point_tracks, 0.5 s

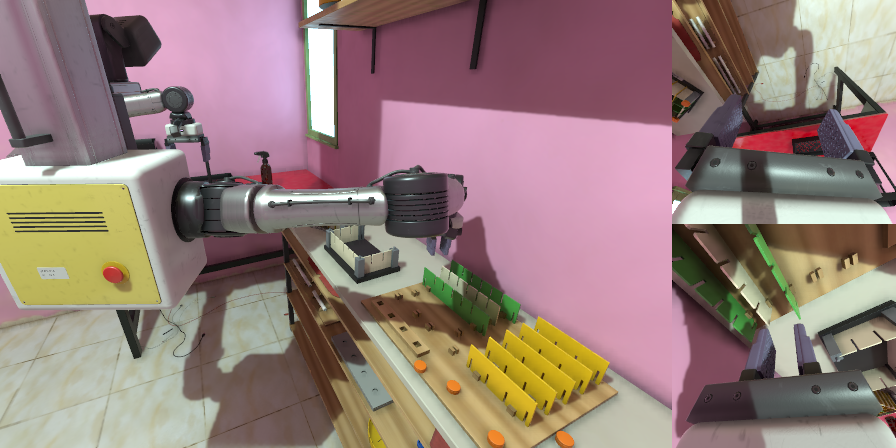R 278 67 865, 0 91 41, -100 3 -7, 26. L -468 -214 1013, 1 91 41, -100 1 0, 94. Base. Camera 557, -1 -91 -41
0: (442.6, 206.6, 0.816)
1: (444.8, 247.1, 0.867)
2: (428.3, 247.8, 0.864)
10: (181.2, 117.0, 0.964)
11: (171.3, 156.4, 1.013)
12: (206.8, 156.0, 1.013)
base: (0.000, 0.000, 0.000)

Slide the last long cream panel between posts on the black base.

0: (475.7, 219.6, 0.757)
1: (474.5, 260.6, 0.815)
2: (460.6, 264.6, 0.798)
10: (181.2, 116.9, 0.964)
11: (171.3, 156.4, 1.013)
12: (206.8, 156.0, 1.013)
